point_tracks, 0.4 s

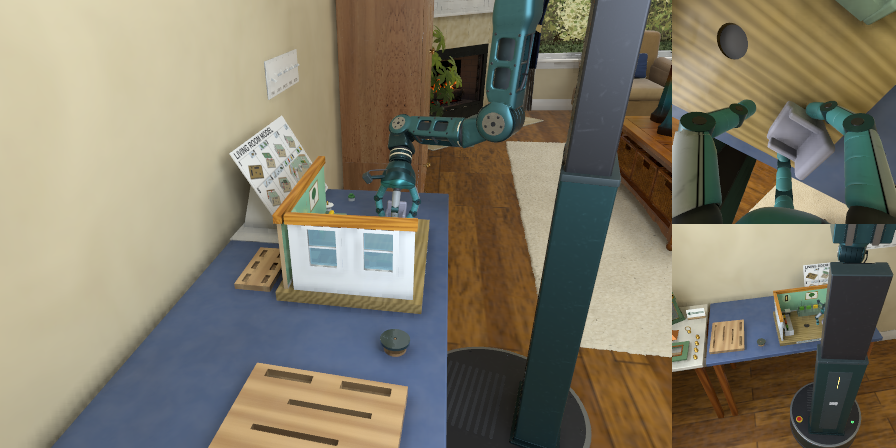R 162 -15 1272, -3 94 35, 19 -34 92, 65, tips 0 -46 153, 34 19 153, -33 19 153. Base. Camera 631, -5 -89 -44
0: (397.9, 174.8, 1.230)
1: (393.2, 222.8, 1.233)
2: (395.4, 212.5, 1.311)
3: (0.000, -0.046, 0.153)
4: (0.034, 0.019, 0.153)
5: (-0.033, 0.019, 0.153)
base: (0.000, 0.000, 0.000)

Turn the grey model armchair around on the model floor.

0: (397.7, 178.6, 1.235)
1: (393.5, 225.4, 1.244)
2: (395.3, 217.0, 1.309)
4: (0.028, 0.016, 0.152)
5: (-0.028, 0.016, 0.152)
